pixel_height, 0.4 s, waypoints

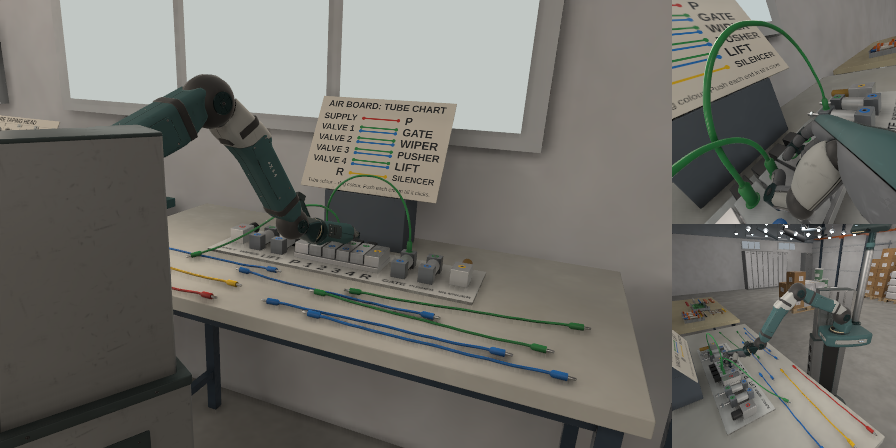R 24 439 1320, 0 51 86, 100 2 -1, 9, tips 19 30 106, 18 64 109, 7 45 63. Base. Camera 502, 1 29 96, 100 -4 0

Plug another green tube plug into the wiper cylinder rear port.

R327234088500502502501t499499501i500501499m500498509 B500500500
